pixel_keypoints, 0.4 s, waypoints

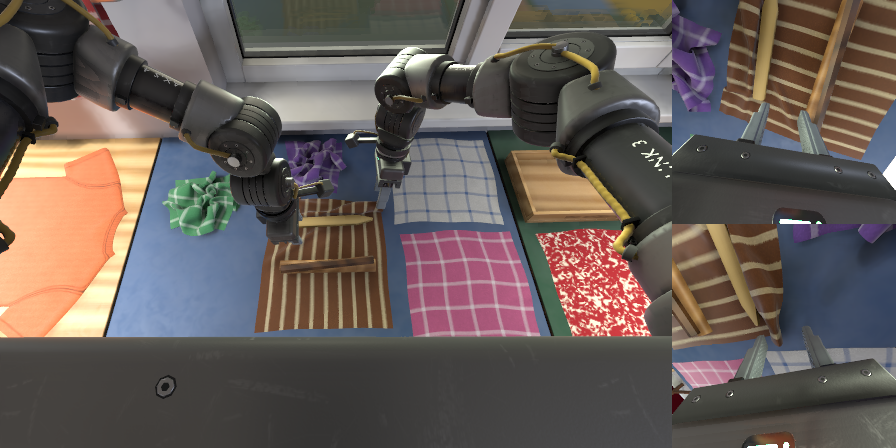R 104 -68 781, -9 66 75, 1 -75 66, 49. L -82 10 684, 13 35 93, 3 93 -35, 41. Base. Head 0 62. Camera 1475, 0 -47 -88

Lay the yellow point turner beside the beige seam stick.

R553391490544467499542432499 L432460501451522494450478502 B500500501 E499500
